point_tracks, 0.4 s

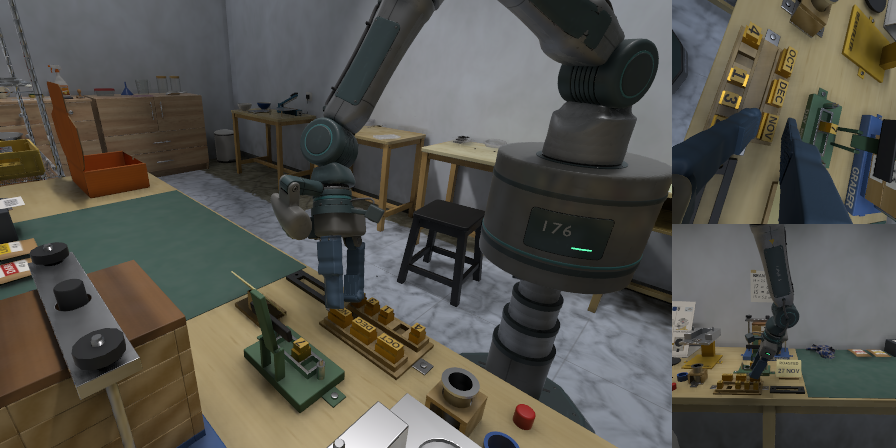R 1 119 565, 5 99 -10, -66 -5 -75, 30. Base. Camera 1157, 3 -92 -40
0: (332.4, 223.1, 0.577)
1: (346.0, 297.7, 0.584)
2: (324.9, 301.3, 0.547)
base: (0.000, 0.000, 0.000)

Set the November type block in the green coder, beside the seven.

0: (332.0, 229.8, 0.582)
1: (345.2, 303.6, 0.589)
2: (324.3, 307.7, 0.552)
